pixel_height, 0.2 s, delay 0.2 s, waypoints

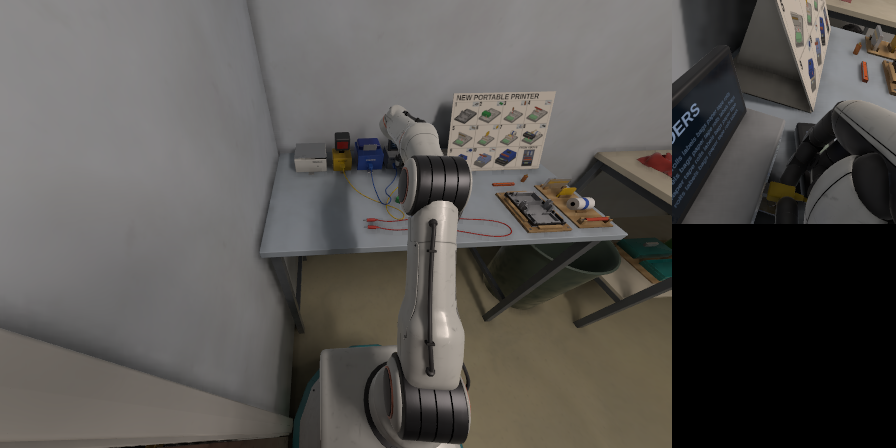R 304 541 833, -7 92 38, 100 8 0, 0, tips 20 52 152, 25 83 157, 9 64 89, -14 61 80, -32 60 72. Base. Camera 562, 0 73 68, 100 0 0

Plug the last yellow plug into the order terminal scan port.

R404166021500502500500t506515494i503484492m500500500r500499500l500500500 B501500500
